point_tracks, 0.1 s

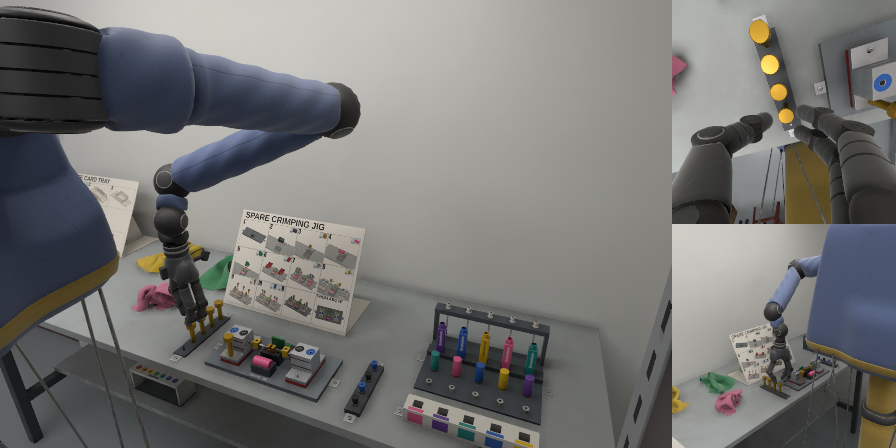R -390 235 1153, 3 92 39, 70 26 -66, 29, tips 0 -26 177, 15 25 178, -15 25 178. Base. Camera 1543, -3 -92 -38
0: (180.0, 272.0, 1.106)
1: (183.3, 308.1, 1.169)
2: (192.1, 315.4, 1.137)
3: (0.000, -0.026, 0.177)
4: (0.015, 0.025, 0.178)
5: (-0.015, 0.025, 0.178)
base: (0.000, 0.000, 0.000)

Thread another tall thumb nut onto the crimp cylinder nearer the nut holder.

0: (180.3, 273.1, 1.107)
1: (183.4, 309.3, 1.170)
2: (192.2, 316.5, 1.138)
3: (0.000, -0.027, 0.177)
5: (-0.015, 0.024, 0.178)
